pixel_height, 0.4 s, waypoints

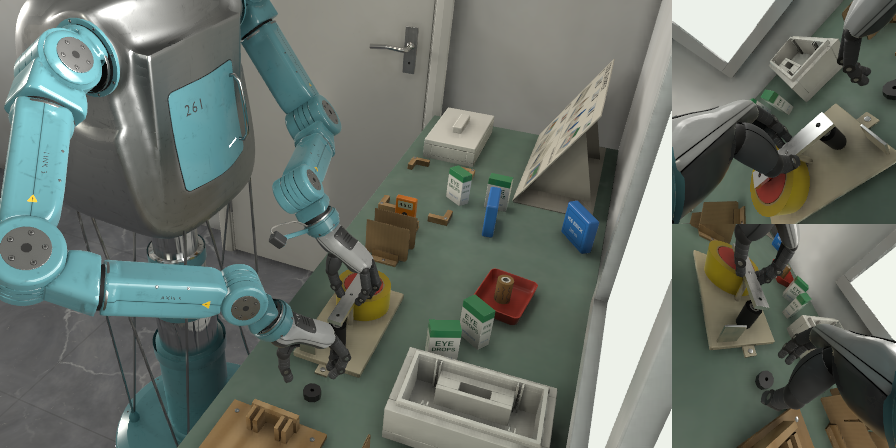R -28 784 737, 0 100 0, 97 0 24, 57, tips 16 11 124, 24 82 126, 6 82 125. L 40 758 902, 2 100 4, -92 0 38, 22, tips 15 -29 124, 21 -65 125, 4 -66 125. Base. Camera 846, 1 56 83, 100 -2 0

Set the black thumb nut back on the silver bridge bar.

R309371062500500500501t500500500i500500500 L349298077500500500485t503488497i500507498m500504499
